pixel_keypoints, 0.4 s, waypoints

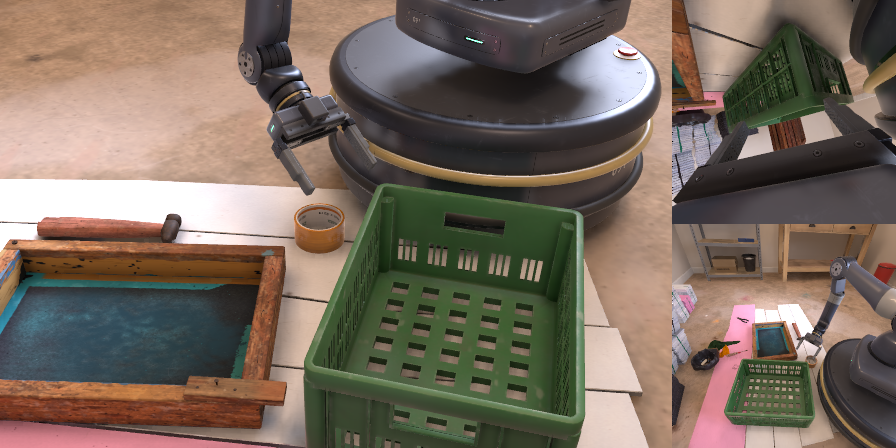R 4 -77 1107, 53 82 -24, 78 -35 52, 110. Camera 769, 0 -82 -58

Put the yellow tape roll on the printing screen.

R458370585455482603520446589
